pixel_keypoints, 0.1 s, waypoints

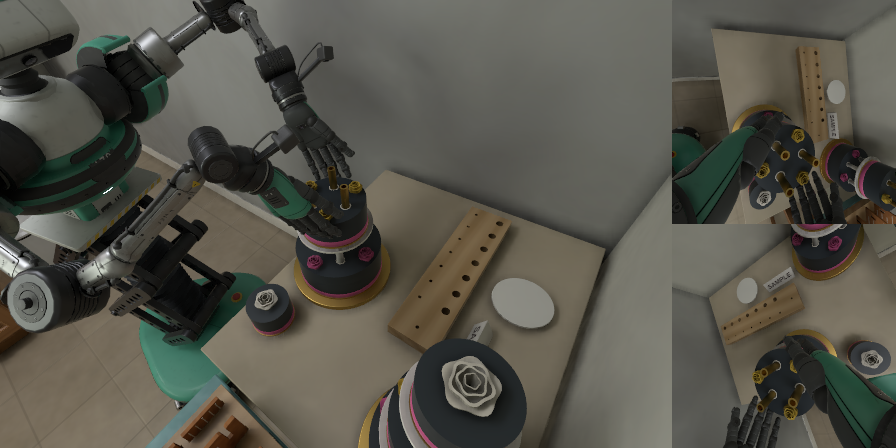R -32 -76 620, 41 -38 83, 37 90 23, 26, tips 56 104 74, 27 143 96, 1 147 109, -16 138 105, -40 121 88. L -26 -111 654, 14 91 -39, -50 -27 -82, 26, tips 55 -104 74, 27 -143 97, 0 -146 109, -16 -136 106, -40 -123 85. Base. Camera 678, -11 -69 -71

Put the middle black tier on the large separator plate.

R446480498476427495484457495t500500499i500500500m497496504r498491507l499503497 L481343514480404513491418505t500500499i500500500m496501500r500507506l501501501 B500500500
